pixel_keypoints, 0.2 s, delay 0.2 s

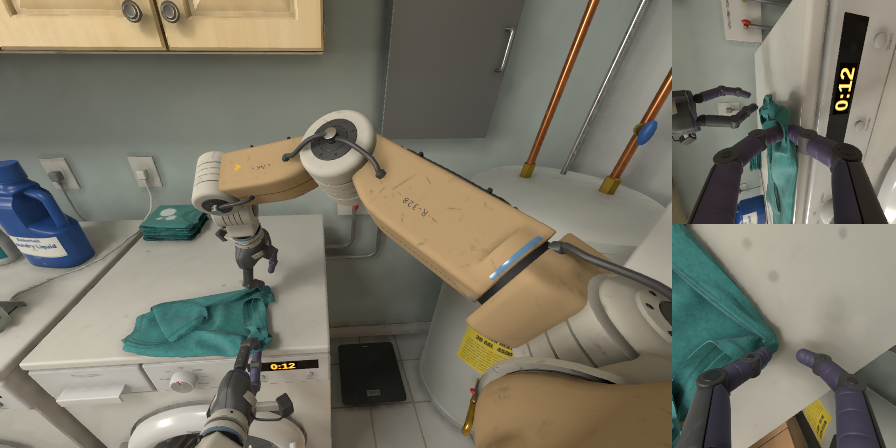R -169 124 646, 3 66 75, 42 -69 59, 25, tips 0 -21 146, 0 21 147. L -153 242 515, -3 -24 97, 9 97 25, 0, tips 0 10 144, 0 -6 143. Base. Head -45 31. Camera 500, 0 -85 -52

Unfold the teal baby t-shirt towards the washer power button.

R420515468420577464436555470t500499500i500501500 L399770500421691498419681501t500485493i500520489
